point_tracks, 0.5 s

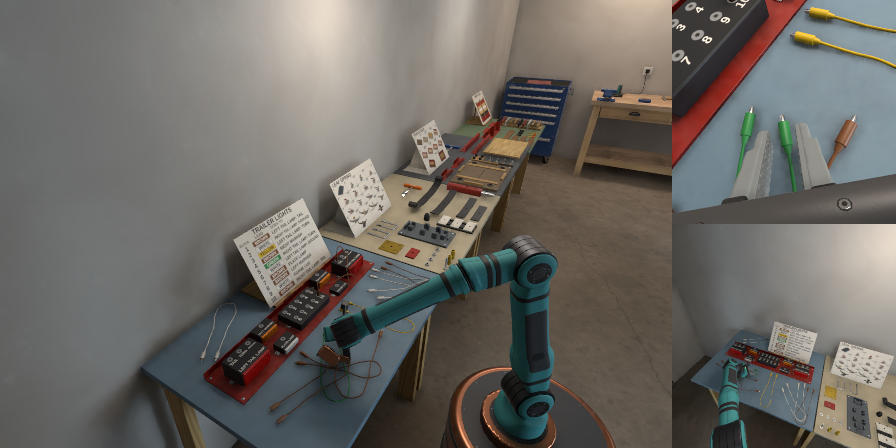R 6 378 1362, -12 29 95, 98 -11 15, 23. Base. Camera 1859, -1 -87 -49
0: (341.4, 330.8, 1.248)
1: (330.7, 332.7, 1.359)
2: (342.8, 330.8, 1.366)
base: (0.000, 0.000, 0.000)

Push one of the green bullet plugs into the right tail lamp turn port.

0: (340.9, 333.1, 1.270)
1: (330.3, 334.7, 1.381)
2: (342.3, 332.9, 1.387)
